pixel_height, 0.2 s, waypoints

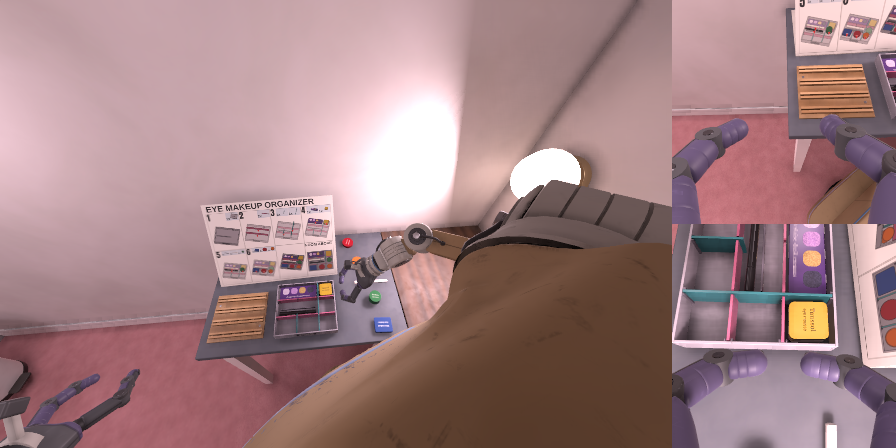R 14 675 329, -62 79 -5, -8 0 100, 21, tips 0 -19 130, 0 19 131. L -410 494 61, -8 64 76, 99 0 10, 52, tips 0 34 146, 0 -34 146. Base. Head -41 48. Camera 755, 0 74 67, 100 0 0

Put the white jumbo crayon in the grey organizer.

R376273070499501507499t500500500i500499500 L110379261500500500501t500500500i500500500 B500500501 E501500
